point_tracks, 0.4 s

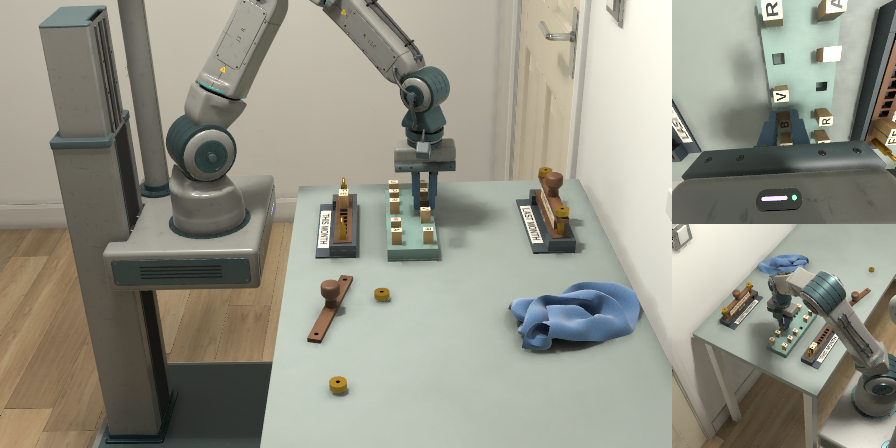R 167 -41 1709, 4 88 47, -100 2 5, 17. Camera 1594, -4 -88 -47
0: (423.6, 142.5, 1.652)
1: (433.1, 200.9, 1.708)
2: (413.5, 201.4, 1.710)

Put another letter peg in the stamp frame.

0: (423.7, 133.4, 1.644)
1: (428.7, 192.5, 1.700)
2: (418.0, 192.8, 1.701)
